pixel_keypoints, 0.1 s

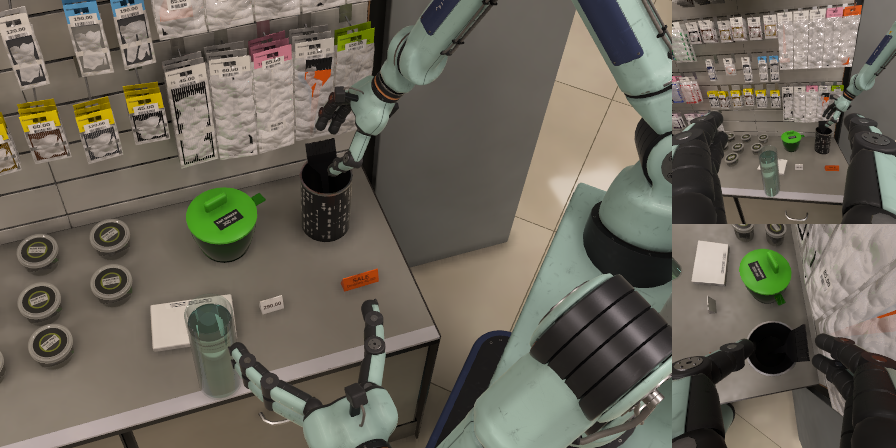R -6 -152 1678, -52 49 70, -12 -85 51, 80, tips 0 -52 177, 15 50 178, -15 50 178. L -36 147 1118, -40 -68 61, 92 -32 25, 152, tips 0 92 177, 15 -91 178, -15 -91 178. Camera 1462, 2 -61 -79

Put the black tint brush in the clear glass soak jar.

R525335508495421506488356508t500499500i500500500m500500500 L509781500
